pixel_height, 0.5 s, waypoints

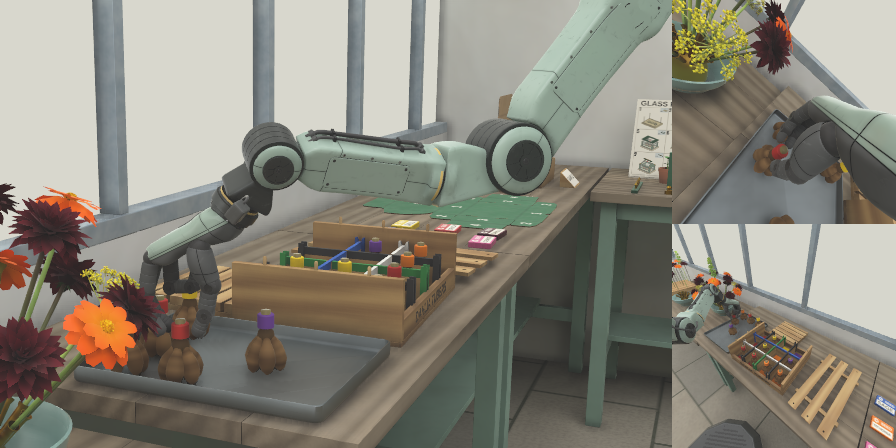R -203 380 1196, 0 100 0, -97 0 26, 32, tips 19 31 149, 30 82 150, 8 80 150, -14 48 80. Base. Camera 467, 0 20 98, 100 -1 0

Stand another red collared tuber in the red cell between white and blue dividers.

R180324084500500499483t500509500i500492500m500490500r500500499 B500500500
